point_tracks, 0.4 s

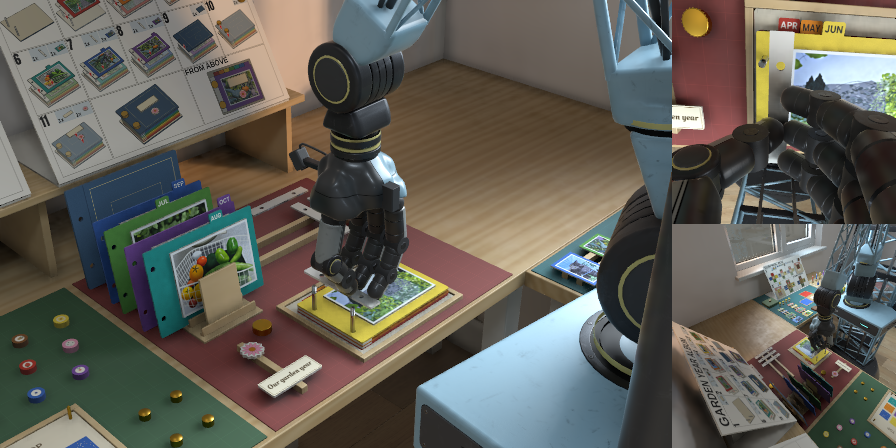R 23 66 1207, 0 86 51, 70 -37 62, 0, tips 0 -12 176, 30 6 178, 0 8 178, -30 6 178. Camera 747, 0 -86 -50
0: (354.2, 191.7, 1.146)
1: (348.1, 278.0, 1.201)
2: (358.9, 271.7, 1.213)
3: (0.000, -0.012, 0.176)
4: (0.030, 0.006, 0.178)
5: (0.000, 0.008, 0.178)
6: (-0.030, 0.006, 0.178)

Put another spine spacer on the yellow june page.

0: (352.0, 194.4, 1.144)
1: (346.0, 281.1, 1.198)
2: (357.0, 274.8, 1.210)
3: (0.000, -0.003, 0.172)
4: (0.030, 0.001, 0.176)
5: (0.000, 0.002, 0.176)
6: (-0.030, 0.001, 0.176)
